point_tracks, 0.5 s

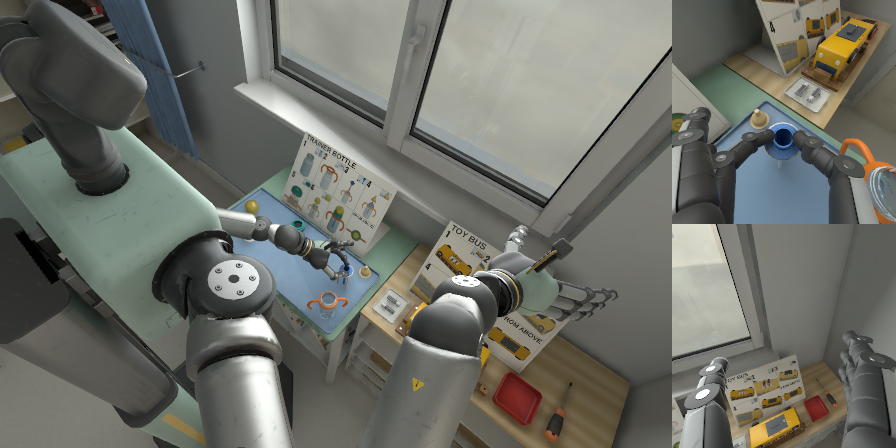R 345 66 572, 82 -15 56, 49 70 -52, 126, tips 0 -75 145, 23 74 147, 0 74 147, -23 74 147. L 28 143 1184, 75 44 49, -8 80 -59, 19, tips 0 19 145, 23 -86 141, 0 -18 146, -23 -86 141. Base. Camera 1139, 7 -61 -79
0: (512.7, 284.0, 0.505)
1: (519.6, 232.0, 0.610)
2: (594.1, 303.3, 0.534)
3: (0.000, -0.075, 0.145)
4: (0.023, 0.074, 0.147)
5: (0.000, 0.074, 0.147)
6: (-0.023, 0.074, 0.147)
10: (315.0, 252.2, 1.125)
11: (343.3, 272.3, 1.173)
12: (344.2, 261.7, 1.196)
13: (0.000, 0.019, 0.145)
14: (0.023, -0.086, 0.141)
15: (0.000, -0.018, 0.146)
16: (-0.023, -0.086, 0.141)
base: (0.000, 0.000, 0.000)

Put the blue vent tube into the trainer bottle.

0: (512.6, 283.8, 0.505)
1: (519.5, 231.8, 0.610)
2: (594.1, 303.1, 0.534)
10: (315.6, 240.2, 1.072)
11: (345.5, 259.8, 1.123)
12: (346.0, 252.8, 1.138)
13: (0.000, 0.012, 0.143)
14: (0.023, -0.080, 0.145)
15: (0.000, -0.010, 0.144)
16: (-0.023, -0.080, 0.145)
